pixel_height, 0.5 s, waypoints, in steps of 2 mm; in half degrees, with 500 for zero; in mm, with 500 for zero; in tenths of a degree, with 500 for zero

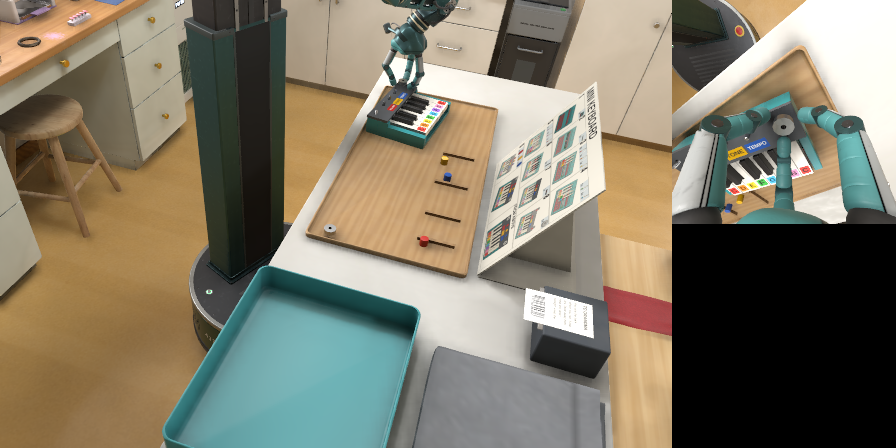R 242 721 1472, 1 100 1, 99 -1 15, 39, tips 0 -28 153, 24 14 153, -24 14 152. Base. Camera 1575, 5 65 76, 100 -7 0

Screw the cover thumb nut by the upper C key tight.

R402079427499374499500t500500500i499500499m500500500 B500500500
